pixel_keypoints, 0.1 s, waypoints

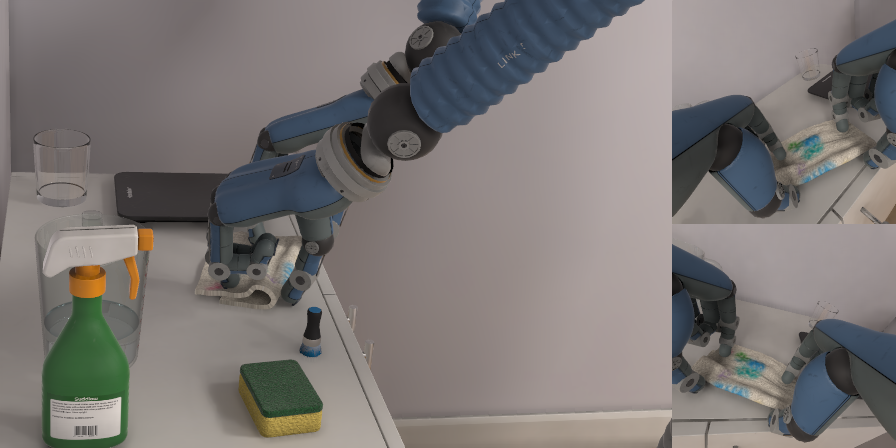R -66 13 1516, -20 96 21, -97 -23 10, 31, tips 26 35 198, 27 115 200, 11 70 120, -18 64 106. L -93 68 1386, -12 80 58, 97 22 -10, 31, tips 26 -35 198, 27 -115 200, 11 -70 120, -18 -65 106. Camera 652, 10 -91 -40

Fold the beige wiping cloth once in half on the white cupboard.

R467387501470523501430509501t500500500i500500500m500500499r500500500 L433466501446591501403575501t500501500i500500500m500500499r500500500
